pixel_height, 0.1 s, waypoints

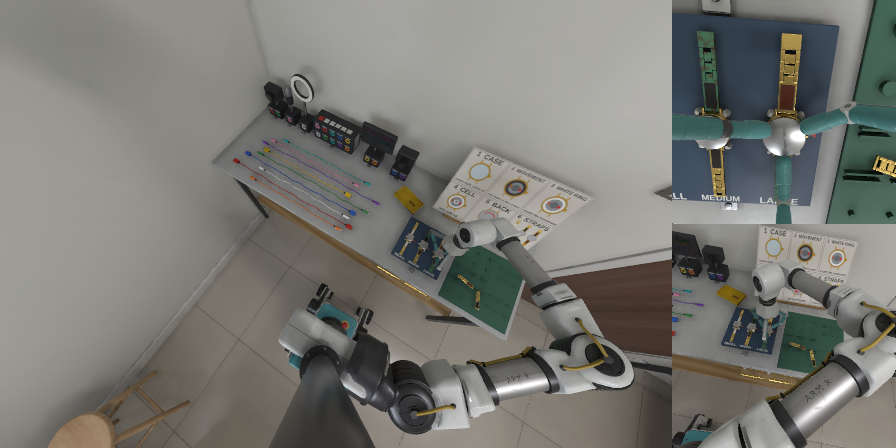R 428 947 224, 0 100 0, 52 0 -85, 33, tips 0 -20 165, 21 11 166, -21 12 166. Base. Camera 951, -1 93 36, 100 1 0

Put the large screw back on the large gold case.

R436254002501628500485t500511494i484492492m516491493 B500500500
